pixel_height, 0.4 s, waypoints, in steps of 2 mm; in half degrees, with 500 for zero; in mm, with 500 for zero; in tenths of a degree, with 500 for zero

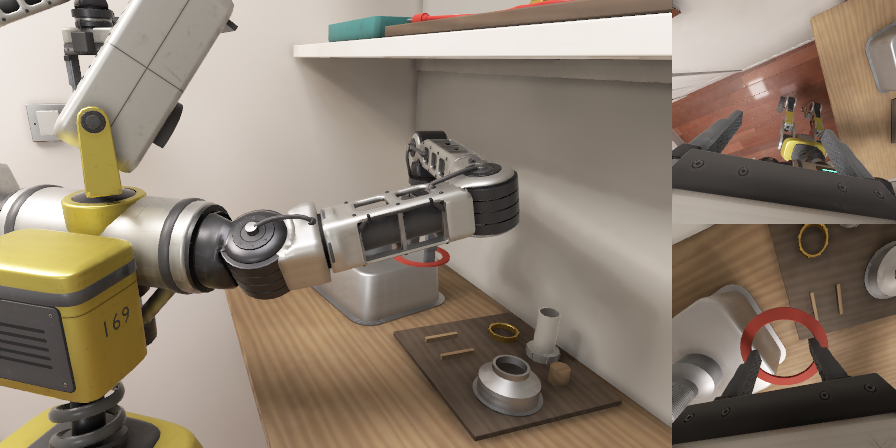R 177 364 890, 0 100 0, 24 0 -97, 66. L -450 71 955, 0 100 0, 96 0 -26, 110. Base. Camera 1388, 0 33 94, 100 -1 0

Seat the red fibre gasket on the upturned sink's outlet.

R384204539500499500503 L104094659 B500500500
